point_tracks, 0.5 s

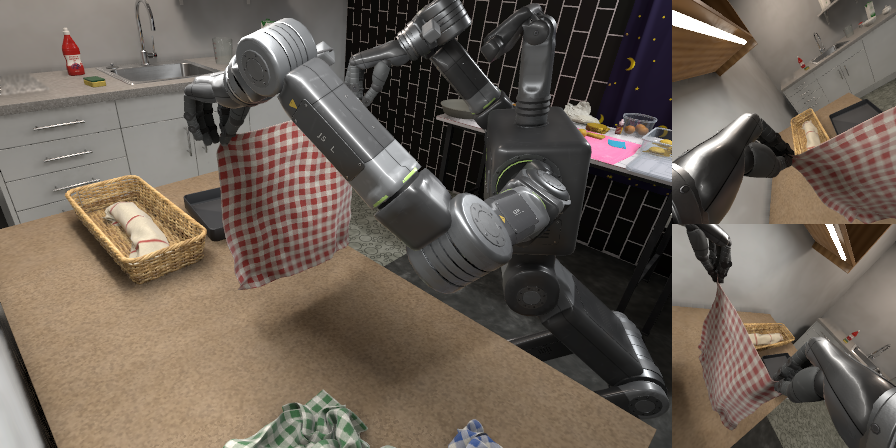R 42 -234 855, -28 85 46, -94 -33 3, 0, tips 14 39 125, 22 50 126, 4 48 126, -13 47 122, -28 49 109. L -177 -141 678, -26 64 73, 67 66 -34, 0, tips 13 -42 125, 21 -49 125, 4 -51 126, -13 -47 122, -28 -49 109. Base. Camera 603, 4 -87 -50
0: (375.6, 42.1, 0.800)
1: (360.9, 106.4, 0.855)
2: (351.4, 103.2, 0.855)
3: (0.014, 0.039, 0.125)
4: (0.022, 0.050, 0.126)
5: (0.004, 0.048, 0.126)
6: (-0.013, 0.047, 0.122)
7: (-0.028, 0.049, 0.109)
10: (228.5, 64.6, 0.591)
11: (226.2, 137.4, 0.674)
12: (218.8, 129.9, 0.681)
13: (0.013, -0.042, 0.125)
14: (0.021, -0.049, 0.125)
15: (0.004, -0.051, 0.126)
16: (-0.013, -0.047, 0.122)
17: (-0.028, -0.049, 0.109)
base: (0.000, 0.000, 0.000)

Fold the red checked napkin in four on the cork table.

0: (379.8, 40.5, 0.804)
1: (364.5, 104.7, 0.858)
2: (355.1, 101.4, 0.858)
3: (0.016, 0.057, 0.119)
4: (0.021, 0.041, 0.122)
5: (0.005, 0.042, 0.123)
10: (234.8, 60.8, 0.593)
11: (231.1, 133.9, 0.676)
12: (223.7, 126.4, 0.683)
13: (0.016, -0.058, 0.119)
14: (0.020, -0.040, 0.121)
15: (0.005, -0.046, 0.124)
17: (-0.028, -0.050, 0.109)
base: (-0.054, -0.054, -0.022)
